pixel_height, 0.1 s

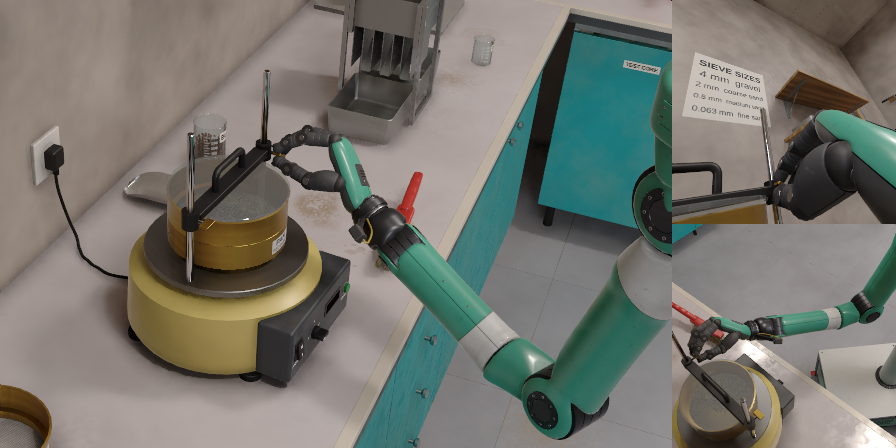R -14 967 1663, -92 14 37, 11 -81 58, 1, tips 21 47 153, 30 69 154, 6 70 154. Camera 1257, 4 55 83, 100 -8 0

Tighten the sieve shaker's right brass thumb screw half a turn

R283154291470500513499t502515495i500491496m501495498
